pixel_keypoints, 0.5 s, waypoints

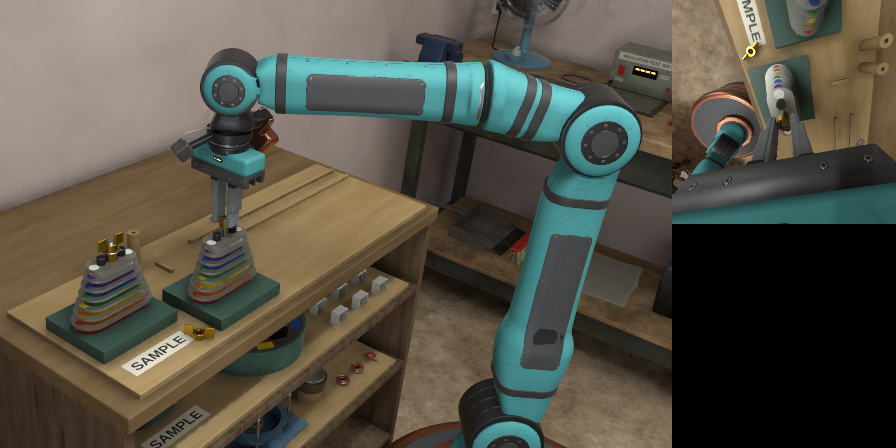R -177 -13 1278, -11 88 47, -82 -34 46, 18. Camera 772, 10 -88 -47

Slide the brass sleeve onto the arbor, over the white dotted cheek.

R393394504394499507385493501
